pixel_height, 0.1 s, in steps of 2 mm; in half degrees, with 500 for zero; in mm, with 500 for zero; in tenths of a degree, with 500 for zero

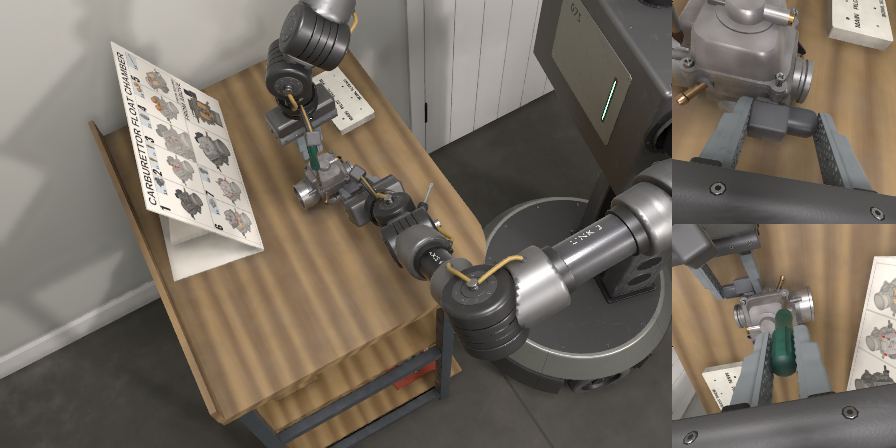R -166 987 722, 0 100 0, -85 0 -52, 18. L -98 1156 741, -40 58 71, 87 0 49, 50. Base. Camera 1989, -10 86 49, 99 12 0

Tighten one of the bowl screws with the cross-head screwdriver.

R310150496500520500484 L356186417500500500491 B500500500
